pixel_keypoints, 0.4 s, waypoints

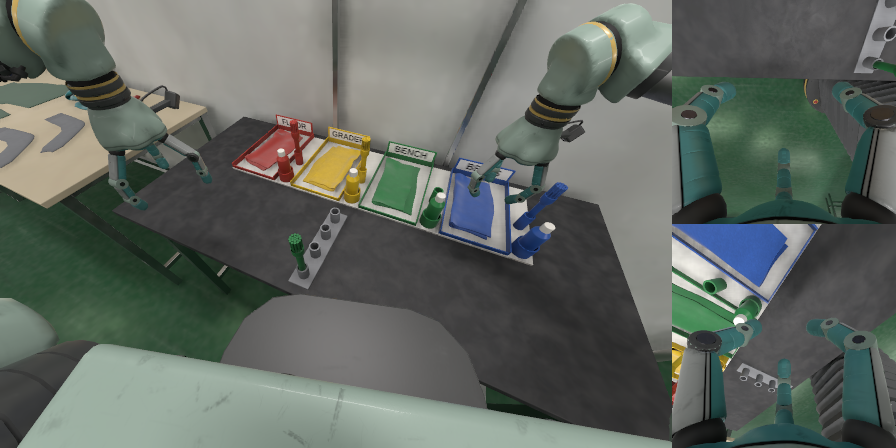R 335 -77 479, 0 61 79, -30 76 -58, 59, tips 0 -37 147, 32 19 147, -33 19 146. L -326 -87 440, 0 61 79, 99 -10 8, 117, tips 0 67 147, 58 -33 147, -58 -33 147. Base. Head 8 52. Camera 1385, 0 -61 -79

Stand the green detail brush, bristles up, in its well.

R602385439581445451581482452t500501501i500500500m501499500 L289344501371429501296437500t500500500i500500500m500500500 B500500500
